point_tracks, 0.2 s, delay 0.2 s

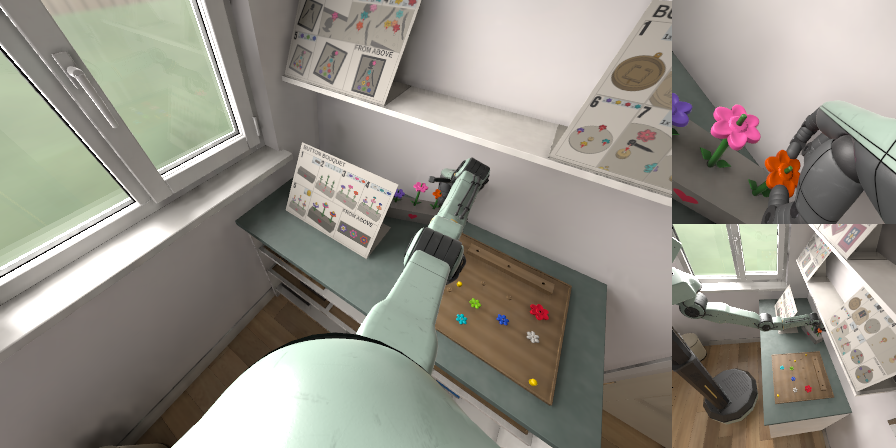R 408 -109 964, 2 59 80, 26 -78 57, 23, tips 22 27 129, 23 84 130, 8 54 76, -13 52 68. Base. Camera 1618, 0 -64 -77
0: (450.2, 171.8, 0.868)
1: (439.0, 199.0, 0.952)
2: (439.2, 191.2, 0.976)
3: (0.022, 0.027, 0.129)
4: (0.023, 0.084, 0.130)
5: (0.008, 0.054, 0.076)
6: (-0.013, 0.052, 0.068)
base: (0.000, 0.000, 0.000)

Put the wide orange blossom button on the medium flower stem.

0: (449.9, 172.5, 0.870)
1: (438.8, 198.2, 0.959)
2: (439.0, 193.2, 0.975)
3: (0.023, 0.031, 0.127)
4: (0.024, 0.080, 0.129)
